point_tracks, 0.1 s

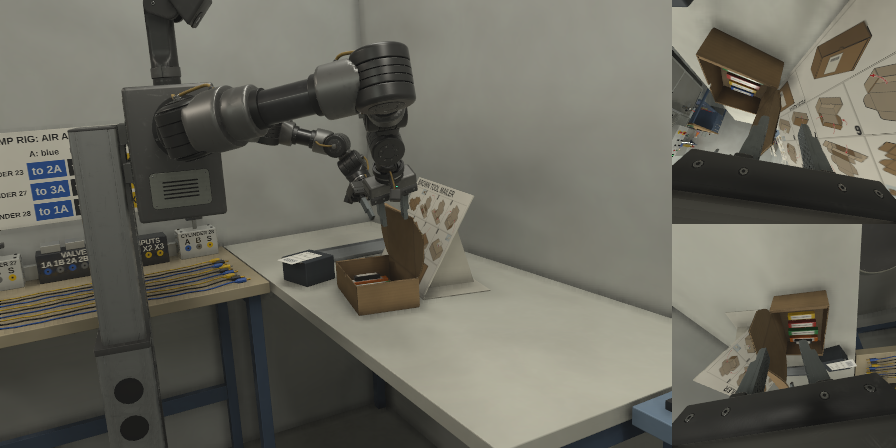R 135 -17 1398, 15 73 66, -93 33 -15, 42. L 130 -30 1814, 38 77 -52, 89 -14 44, 42. Base. Camera 540, -7 -98 -21
0: (388.2, 175.3, 1.318)
1: (405.1, 211.5, 1.402)
2: (380.7, 220.2, 1.393)
10: (362.1, 183.8, 1.876)
11: (386.6, 211.6, 1.827)
12: (369.2, 214.4, 1.800)
base: (0.000, 0.000, 0.000)

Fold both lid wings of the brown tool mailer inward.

0: (400.6, 187.4, 1.297)
1: (416.2, 219.6, 1.389)
2: (390.9, 227.7, 1.383)
10: (362.3, 183.9, 1.875)
11: (386.9, 211.7, 1.827)
12: (369.5, 214.4, 1.800)
